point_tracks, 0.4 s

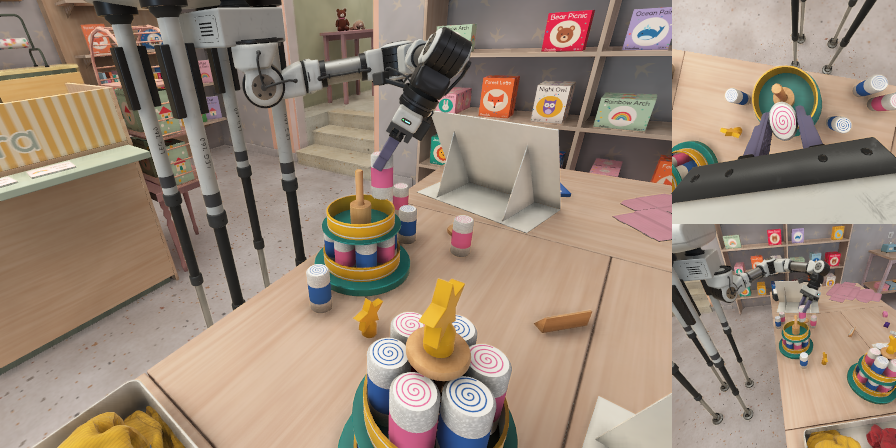R 94 -131 726, -43 72 55, 27 -48 83, 33. Base. Camera 1274, -6 -87 -49
0: (412.4, 107.0, 0.660)
1: (378.4, 163.9, 0.704)
2: (382.6, 155.3, 0.748)
base: (0.000, 0.000, 0.000)

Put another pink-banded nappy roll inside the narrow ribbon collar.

0: (411.5, 131.1, 0.684)
1: (378.8, 184.4, 0.729)
2: (382.5, 175.4, 0.771)
